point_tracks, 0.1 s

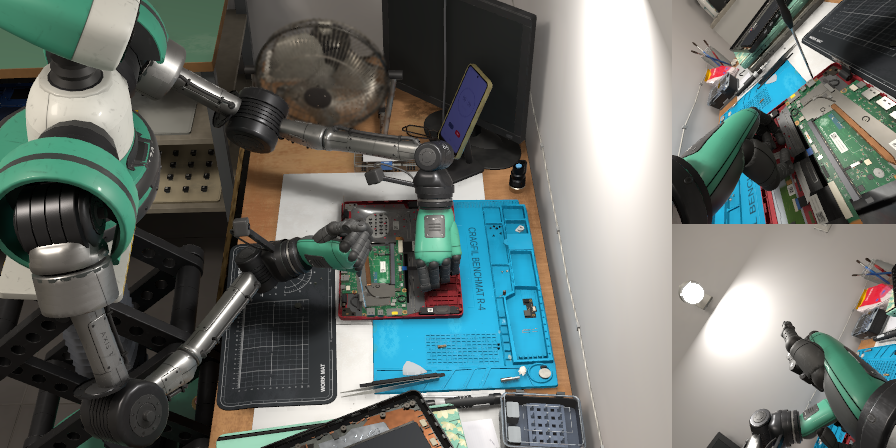R 59 -24 1523, 72 -69 9, 50 44 -75, 0, tips 54 100 77, 23 46 56, 5 44 53, -13 42 48, -29 40 45. L 156 100 1697, 5 72 69, 3 -69 72, 0, tips 18 -35 106, 18 -58 108, 7 -43 74, -10 -40 65, -21 -39 59. Base. Camera 1246, -6 -73 -68
0: (317.0, 260.9, 1.513)
1: (369.6, 204.9, 1.531)
2: (376.5, 210.4, 1.516)
3: (0.054, 0.100, 0.077)
4: (0.023, 0.046, 0.056)
5: (0.005, 0.044, 0.053)
6: (-0.013, 0.042, 0.048)
7: (-0.029, 0.040, 0.045)
10: (426.1, 230.8, 1.614)
11: (425.2, 276.3, 1.704)
12: (425.6, 284.9, 1.690)
13: (0.018, -0.035, 0.106)
14: (0.018, -0.058, 0.108)
15: (0.007, -0.043, 0.074)
16: (-0.010, -0.040, 0.065)
17: (-0.021, -0.039, 0.059)
base: (0.000, 0.000, 0.000)

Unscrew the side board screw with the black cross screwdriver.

0: (312.6, 249.2, 1.531)
1: (379.2, 210.2, 1.519)
2: (381.4, 217.3, 1.503)
3: (0.055, 0.100, 0.077)
4: (0.023, 0.047, 0.055)
5: (0.005, 0.045, 0.053)
6: (-0.013, 0.043, 0.048)
7: (-0.029, 0.041, 0.045)
10: (426.0, 233.2, 1.620)
11: (424.7, 277.6, 1.711)
12: (425.1, 287.1, 1.695)
14: (0.017, -0.061, 0.111)
15: (0.006, -0.044, 0.075)
16: (-0.010, -0.040, 0.066)
17: (-0.021, -0.038, 0.059)
